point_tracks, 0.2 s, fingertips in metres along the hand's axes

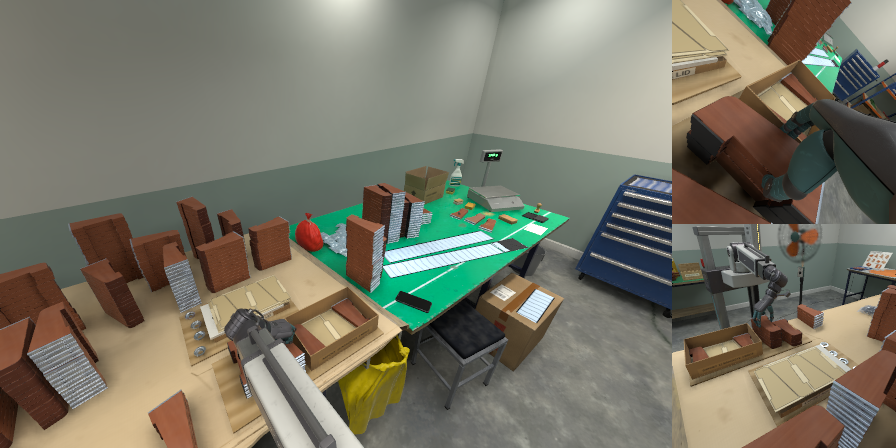R -191 408 909, 1 87 49, 71 -35 61, 59, tips 15 10 122, 24 84 123, 7 84 123, -8 31 75, -17 31 67. Base. Camera 904, 0 -88 -48
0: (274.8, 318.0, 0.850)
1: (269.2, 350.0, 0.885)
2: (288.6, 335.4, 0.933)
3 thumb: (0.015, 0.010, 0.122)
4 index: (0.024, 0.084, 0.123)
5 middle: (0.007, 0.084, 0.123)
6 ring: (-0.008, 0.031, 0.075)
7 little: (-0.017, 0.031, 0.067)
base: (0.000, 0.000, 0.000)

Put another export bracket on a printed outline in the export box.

0: (274.7, 318.0, 0.850)
1: (271.1, 348.5, 0.889)
2: (286.8, 336.6, 0.929)
3 thumb: (0.017, 0.043, 0.115)
4 index: (0.022, 0.065, 0.122)
5 middle: (0.006, 0.065, 0.120)
6 ring: (-0.008, 0.030, 0.071)
7 little: (-0.016, 0.031, 0.063)
